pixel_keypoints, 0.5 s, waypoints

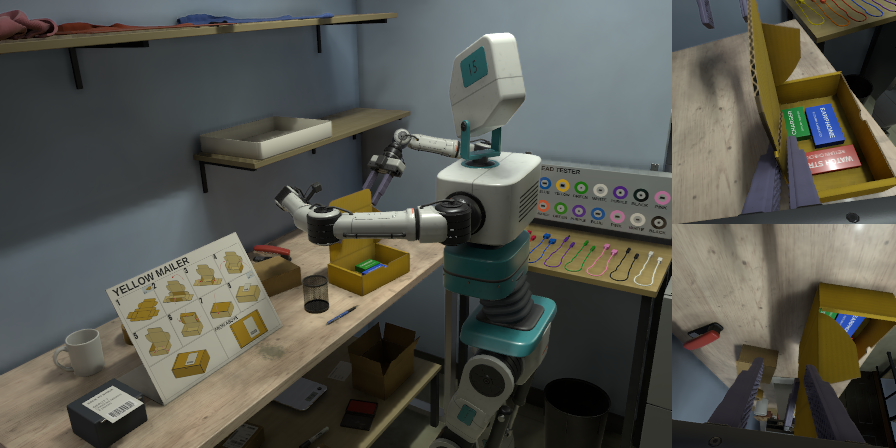R 113 -85 2049, -47 86 -21, 69 22 -69, 50. L 3 46 1899, 57 47 68, 67 23 -71, 9. Base. Camera 850, -5 -94 -35

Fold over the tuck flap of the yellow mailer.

R524408456501450456515455455 L478494500502521502498519498 B500500500
